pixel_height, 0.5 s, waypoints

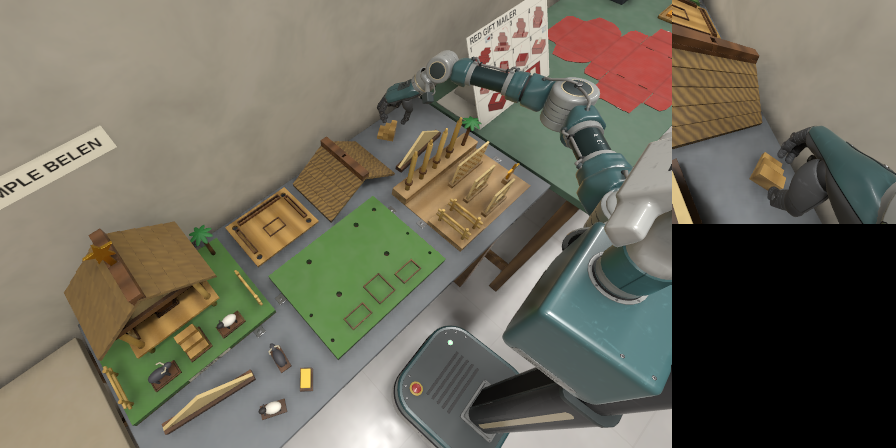R 165 824 874, -1 100 0, -96 0 27, 41, tips 15 19 124, 24 75 125, 6 75 125, -10 40 66, -21 39 59. Base. Camera 897, -2 86 51, 100 2 0

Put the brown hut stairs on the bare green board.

R392124047500499499483t500508500i500492500m500490500r500500500l500500500
